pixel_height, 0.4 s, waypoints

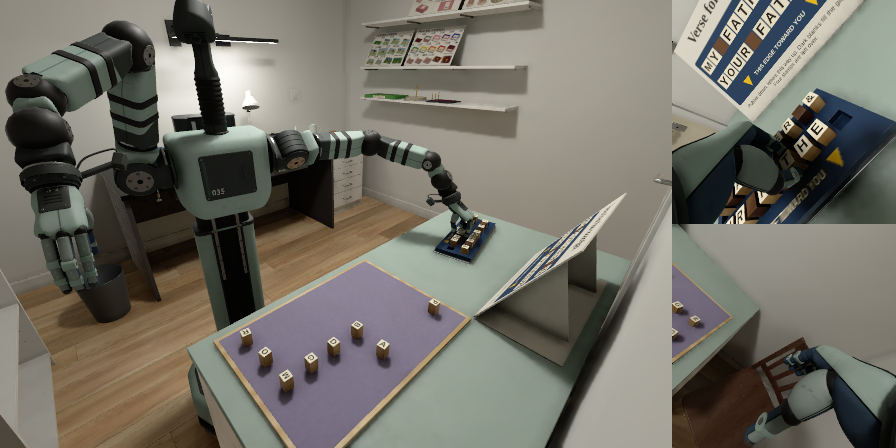R -365 258 386, 0 100 0, 52 0 -85, 81, tips 13 -10 103, 18 89 104, 3 90 105, -11 90 102. L 426 524 955, -1 100 0, -79 -1 62, 6, tips 13 -27 104, 13 -54 105, 5 -38 53, -8 -36 47. Base. Camera 561, 0 45 89, 100 1 0

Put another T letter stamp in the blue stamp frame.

R090263303500500500500 L458234034500499500494t502485495i503515495m500500500r500501501 B500500500
